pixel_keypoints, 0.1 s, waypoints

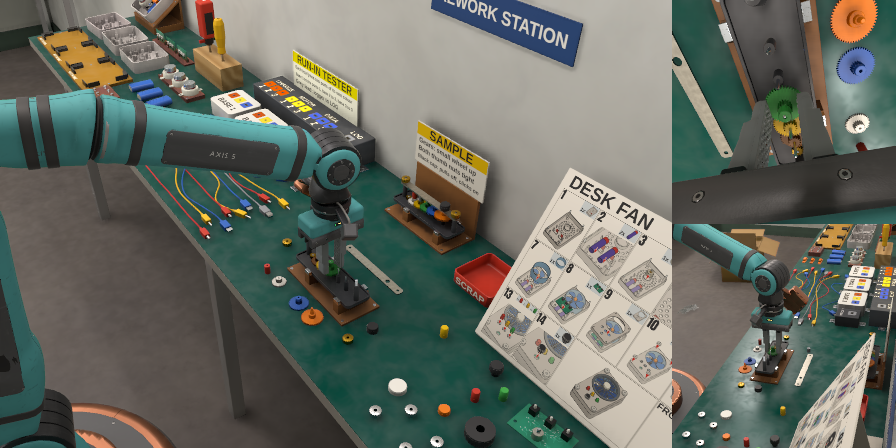R -9 72 1204, 0 80 60, -82 34 -45, 23. Camera 1639, 0 -80 -60

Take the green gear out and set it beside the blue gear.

R494477500499553495490559504
